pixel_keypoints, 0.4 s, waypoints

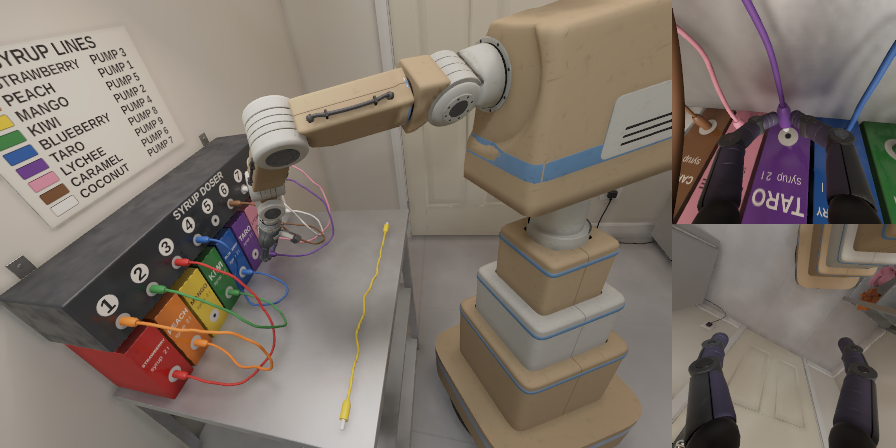R 750 -425 870, 22 79 57, -94 32 -8, 126, tips 0 -74 146, 0 74 147. L -196 85 928, -16 58 80, -27 75 -60, 10, tips 0 14 146, 0 -12 146. Base. Camera 609, -22 -79 -57

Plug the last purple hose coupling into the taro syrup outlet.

R776200500786263500740285500 L431507503431545506433537499t500487494i500518492
